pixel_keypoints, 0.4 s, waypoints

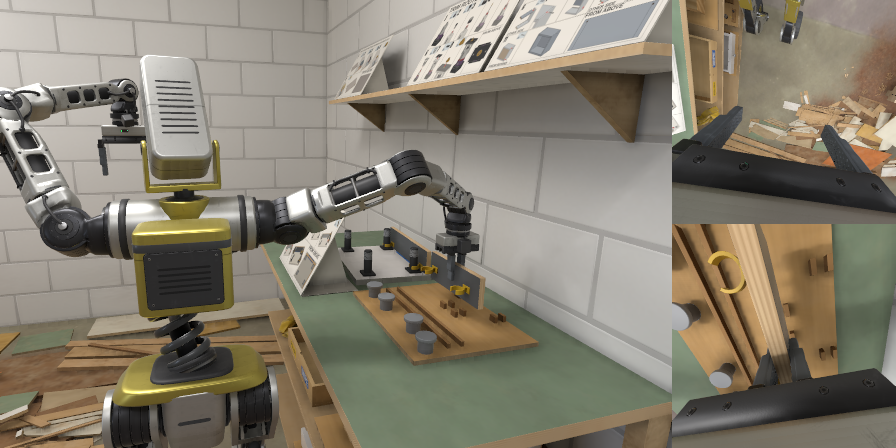R 337 145 1231, 0 98 22, 96 -6 27, 16. L -564 -146 1191, -1 98 22, -96 5 -28, 110. Base. Camera 1371, 1 -98 -22

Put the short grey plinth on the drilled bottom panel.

R613468510607531513614530507 L290352500 B500500500
